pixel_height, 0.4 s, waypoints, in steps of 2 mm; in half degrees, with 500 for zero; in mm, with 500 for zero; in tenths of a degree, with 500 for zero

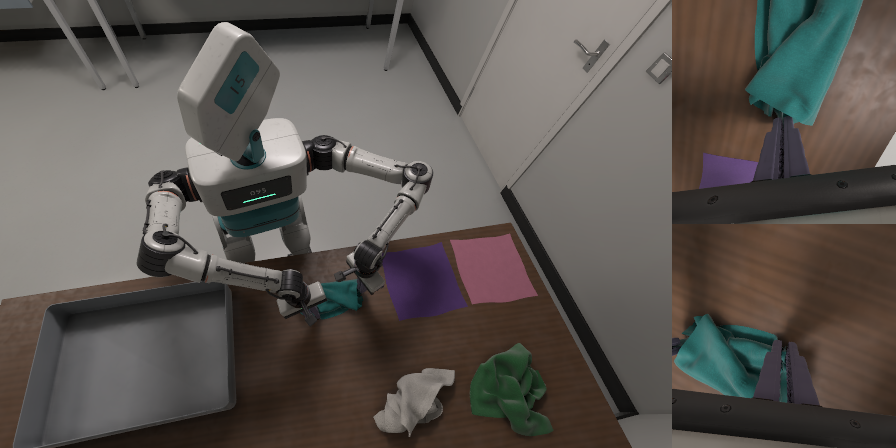R -3 1046 286, 24 97 -3, -91 21 -37, 8. L 154 1048 380, 8 100 0, -56 4 82, 2. Base. Camera 1888, 5 86 51, 100 -6 0

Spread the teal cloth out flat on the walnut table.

R333313423497500481500 L382288422499500499501 B500500500
